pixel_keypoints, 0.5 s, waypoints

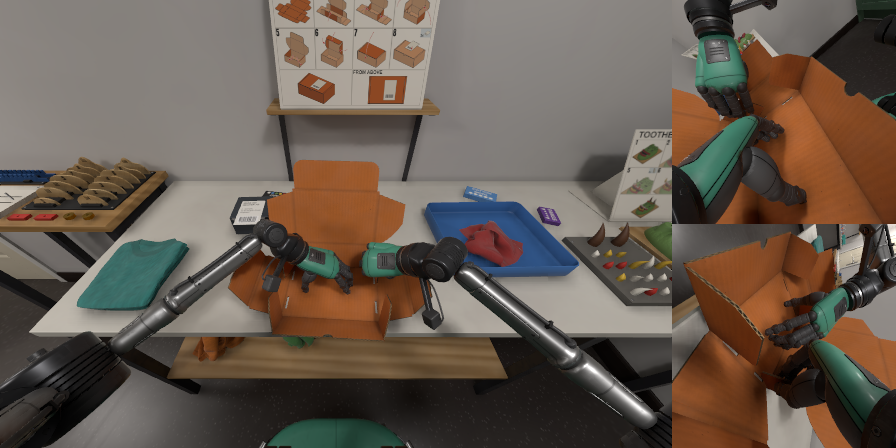R 105 116 577, 13 22 97, -99 -1 14, 0, tips 15 39 124, 22 52 125, 5 52 125, -12 51 121, -28 50 110. L -26 167 579, 2 71 70, -100 1 2, 93, tips 16 5 124, 21 -104 125, 4 -103 126, -13 -104 121, -28 -101 104. Base. Head 0 38. Camera 535, 0 -73 -69

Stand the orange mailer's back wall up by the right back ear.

R542581505543578505535577505t506520492i499490496m500498500r501496498l500501500 L486559521465600514511599518t499500500i500500500m498496500l499498499 B500500500 E500499
